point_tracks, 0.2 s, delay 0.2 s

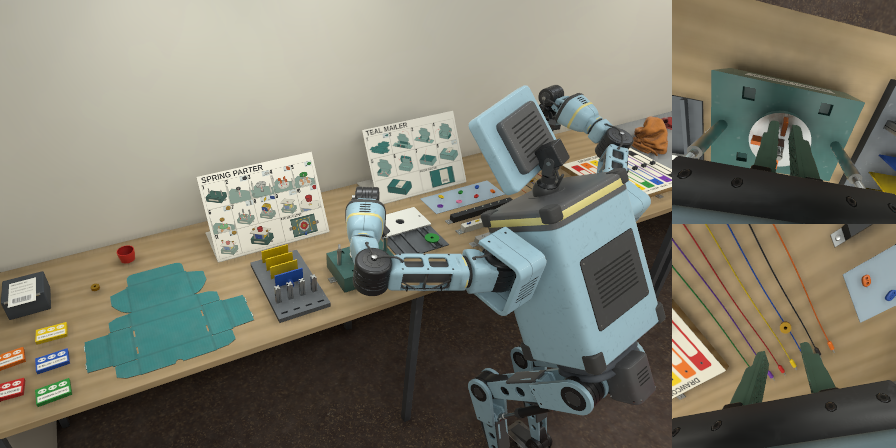R 818 -317 2182, 2 81 58, -99 9 -11, 40. L 98 90 1762, 2 81 59, -92 24 -31, 14. Base. Camera 2002, -1 -81 -58
0: (545.4, 116.2, 2.113)
1: (546.2, 143.4, 2.185)
2: (532.0, 144.5, 2.179)
10: (365.8, 220.8, 1.692)
11: (360.5, 252.3, 1.757)
12: (369.9, 249.6, 1.767)
base: (0.000, 0.000, 0.000)

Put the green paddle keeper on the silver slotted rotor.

0: (545.5, 116.1, 2.112)
1: (546.3, 143.3, 2.185)
2: (532.1, 144.5, 2.179)
10: (376.6, 200.4, 1.677)
11: (370.2, 232.2, 1.745)
12: (380.6, 231.2, 1.749)
